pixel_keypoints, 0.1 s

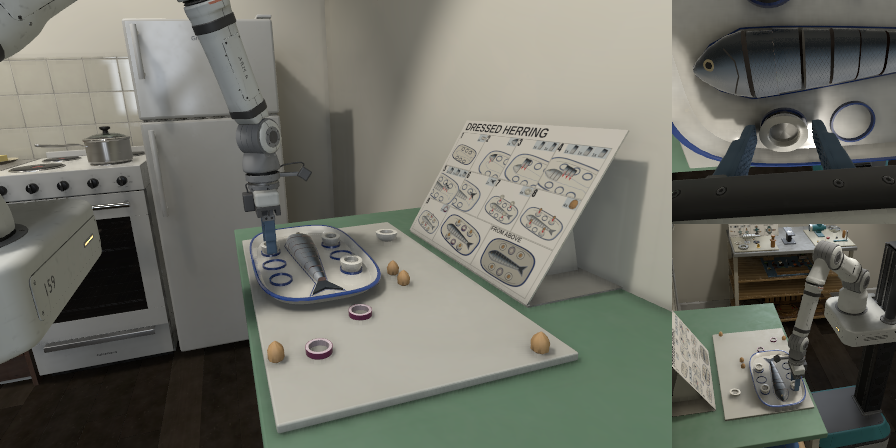R -142 40 874, 5 95 30, 27 27 -92, 57. Camera 327, -4 -96 -29

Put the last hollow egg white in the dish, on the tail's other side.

R428439497431512501436530494
